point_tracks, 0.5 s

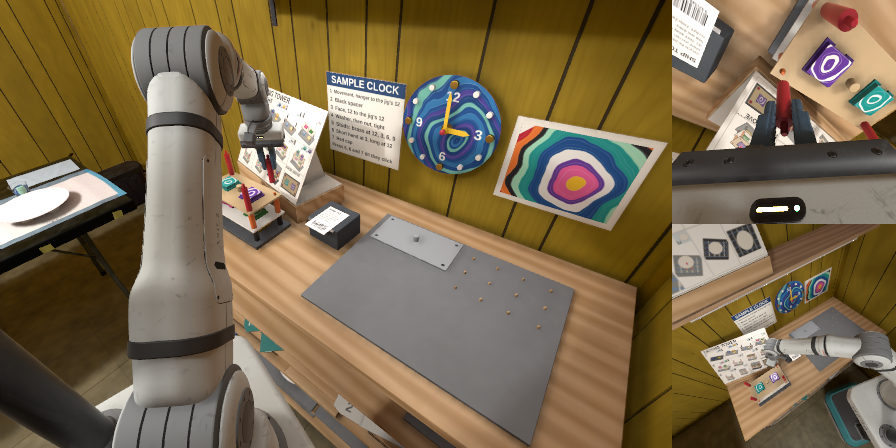R -189 -169 906, 3 65 76, -100 4 1, 16. Camera 660, -4 -78 -63
0: (259.2, 126.1, 0.816)
1: (274.6, 163.2, 0.906)
2: (261.9, 163.7, 0.907)

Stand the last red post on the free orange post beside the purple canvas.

0: (260.6, 131.9, 0.827)
1: (272.9, 168.5, 0.916)
2: (265.9, 168.7, 0.917)
